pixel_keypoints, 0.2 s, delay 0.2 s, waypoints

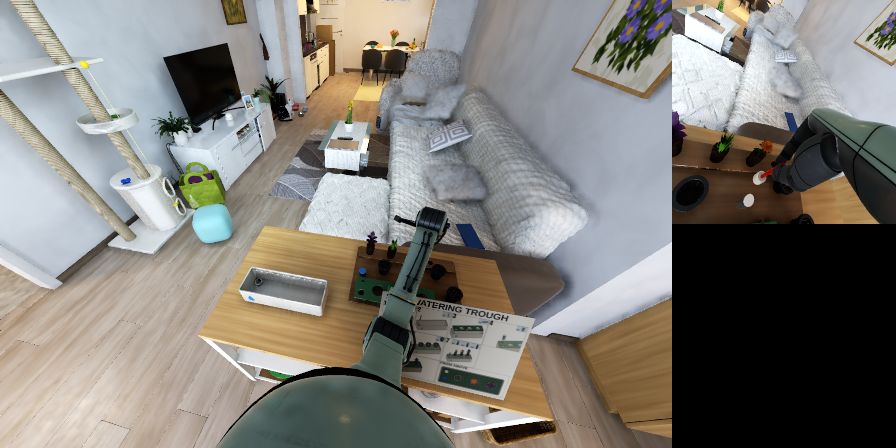R 330 74 871, 1 70 71, 61 -57 56, 0, tips 20 43 149, 22 65 151, 8 53 83, -13 49 74. Base. Camera 890, 0 -71 -70

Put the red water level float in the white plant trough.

R577494501568529500570525500t501505499i501494498m500500500r500499501 B500500500
